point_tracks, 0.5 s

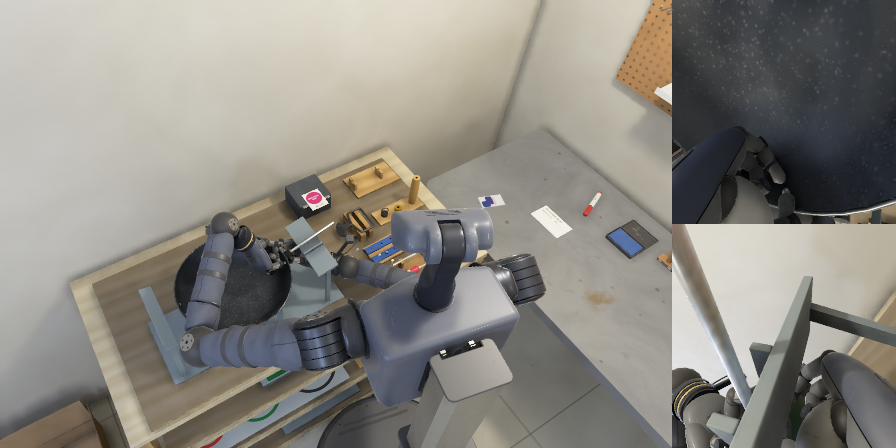R -162 85 1588, -72 15 -67, -61 -60 52, 0, tips 17 36 107, 20 53 107, 7 45 63, -10 43 56, -22 42 51. L -160 89 1581, 67 -10 74, -4 -99 -10, 4, tips 18 -33 106, 18 -60 107, 7 -44 71, -10 -40 64, -22 -40 57. Base. Camera 1478, 2 -62 -78
0: (309.9, 245.3, 1.669)
1: (280.2, 255.0, 1.583)
2: (276.3, 250.6, 1.593)
3: (0.017, 0.036, 0.107)
4: (0.020, 0.053, 0.107)
5: (0.007, 0.045, 0.063)
6: (-0.010, 0.043, 0.056)
7: (-0.022, 0.042, 0.051)
10: (245.6, 260.6, 1.492)
11: (278.6, 250.1, 1.580)
12: (279.0, 258.4, 1.582)
13: (0.018, -0.033, 0.106)
14: (0.018, -0.060, 0.107)
15: (0.007, -0.044, 0.071)
16: (-0.010, -0.040, 0.064)
17: (-0.022, -0.040, 0.057)
base: (0.000, 0.000, 0.000)

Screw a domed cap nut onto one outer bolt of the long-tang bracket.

0: (309.8, 245.2, 1.668)
1: (280.1, 255.1, 1.582)
2: (276.2, 250.6, 1.592)
3: (0.019, 0.040, 0.104)
4: (0.020, 0.049, 0.105)
6: (-0.010, 0.043, 0.055)
7: (-0.021, 0.042, 0.052)
10: (245.8, 260.7, 1.493)
11: (278.8, 250.1, 1.580)
12: (279.3, 258.5, 1.582)
13: (0.017, -0.033, 0.106)
14: (0.018, -0.061, 0.108)
15: (0.007, -0.044, 0.074)
16: (-0.010, -0.040, 0.065)
17: (-0.021, -0.039, 0.059)
